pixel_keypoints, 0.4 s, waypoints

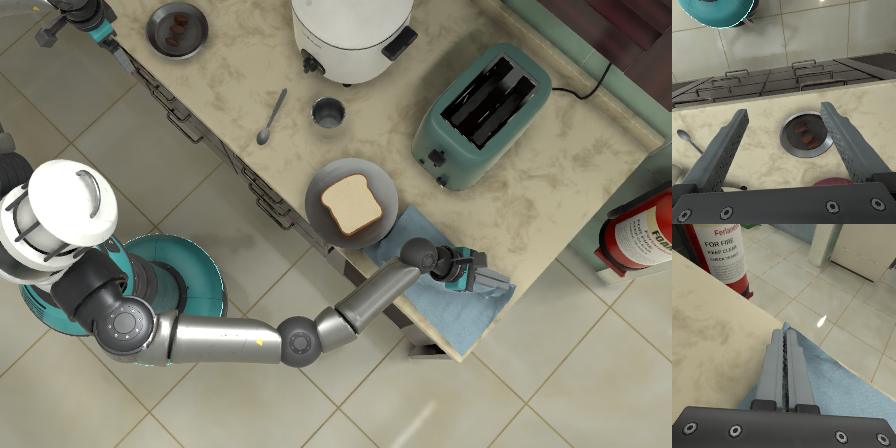R 338 119 1339, 81 26 52, -17 96 -22, 2. L -435 -336 1290, -1 20 98, -69 -71 14, 80. Camera 2188, 1 -20 -98

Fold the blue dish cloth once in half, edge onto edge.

R621571523664572524662605521 L256196500
